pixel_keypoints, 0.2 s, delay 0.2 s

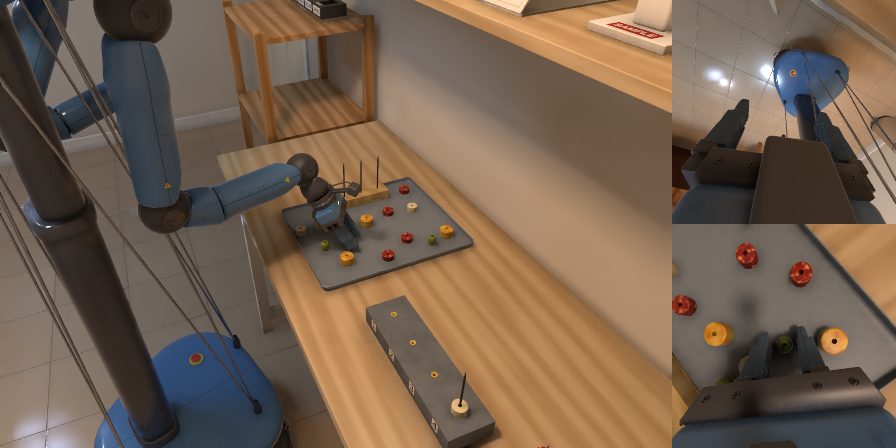R 41 36 1262, 53 71 46, -13 60 -79, 36. L -479 -184 1419, 4 80 60, 60 46 -65, 94. Base. Camera 816, -4 -80 -60

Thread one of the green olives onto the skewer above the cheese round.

R490467500517513495514528505
